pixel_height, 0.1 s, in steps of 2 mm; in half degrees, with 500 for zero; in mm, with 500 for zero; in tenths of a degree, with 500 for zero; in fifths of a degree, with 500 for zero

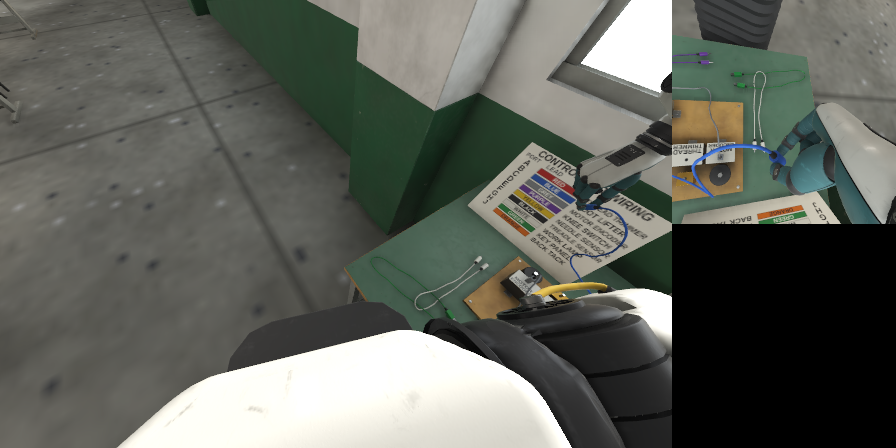R 589 419 320, 27 95 -16, -96 27 -4, 3, tips 15 35 124, 16 60 126, 7 45 63, -10 43 56, -22 41 52. Base. Head -12 57. Camera 782, 0 84 54, 100 0 0

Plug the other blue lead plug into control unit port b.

R585219171480499496497t501510497i502488496m500500500r500500499l500500500 B500500500
